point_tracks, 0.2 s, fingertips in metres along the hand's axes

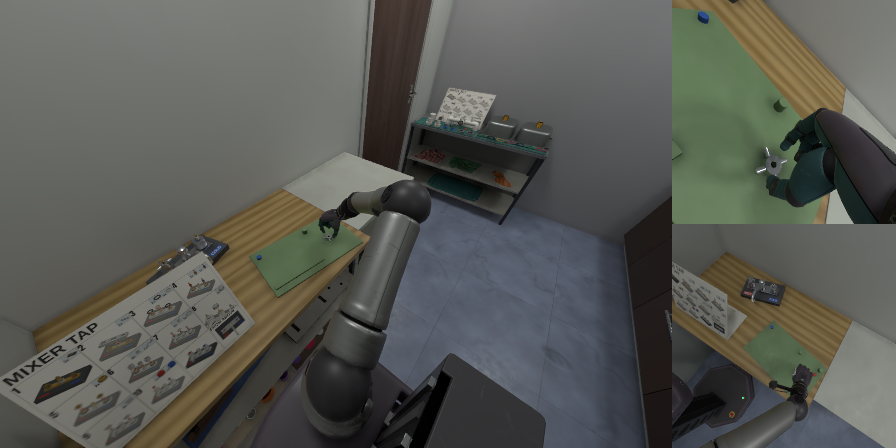R -31 38 996, -2 72 70, -85 -38 36, 22, tips 15 21 124, 15 73 125, 7 43 74, -10 40 66, -21 39 59. Base. Camera 757, 0 -73 -68
0: (327.8, 210.9, 0.913)
1: (331.9, 233.8, 0.989)
2: (323.7, 230.0, 1.004)
3 thumb: (0.015, 0.021, 0.124)
4 index: (0.015, 0.073, 0.125)
5 middle: (0.007, 0.043, 0.074)
6 ring: (-0.010, 0.040, 0.066)
7 little: (-0.021, 0.039, 0.059)
base: (0.000, 0.000, 0.000)

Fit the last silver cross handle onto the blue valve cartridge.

0: (327.7, 214.6, 0.928)
1: (331.9, 236.9, 1.004)
2: (323.9, 233.2, 1.019)
3 thumb: (0.016, 0.021, 0.124)
5 middle: (0.006, 0.044, 0.074)
